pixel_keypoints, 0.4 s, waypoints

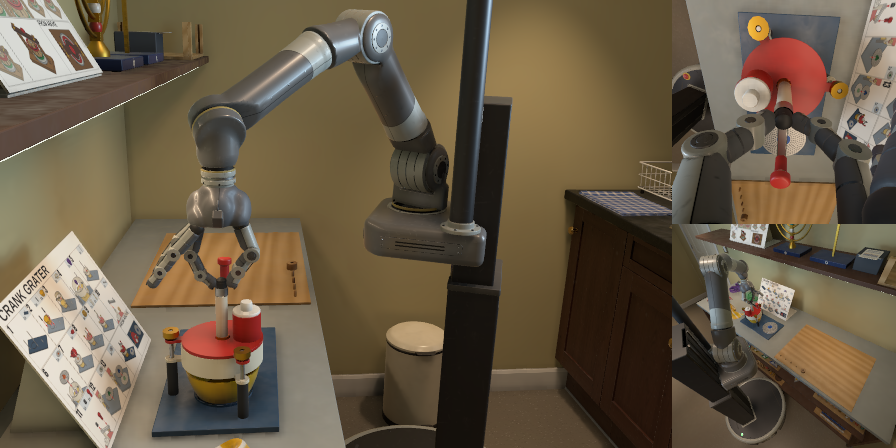R -211 98 1158, -3 96 28, -99 0 -10, 14, tips 0 -20 175, 30 116 164, 0 17 177, -30 116 164. Base. Camera 672, 3 -96 -28

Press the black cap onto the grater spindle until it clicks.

R382482497390576496379576497t500514494i500488508m500477489r500487509 B500500500
